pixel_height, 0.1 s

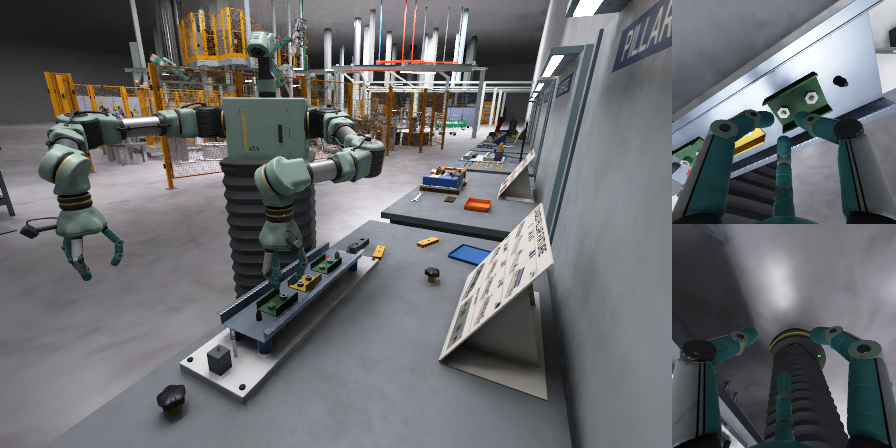R -583 357 703, 1 100 0, -30 0 95, 69, tips 0 -42 147, 37 21 147, -37 21 146. L -123 372 674, 0 100 0, -48 0 -88, 28, tips 0 23 146, 19 -11 146, -19 -11 146. Base. Camera 492, 0 33 94, 100 -1 0

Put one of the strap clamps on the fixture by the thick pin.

R093265135500500500501t500500500i500500500m500500500 L282276125499500500532t500516500i515491500m486492501 B500500500
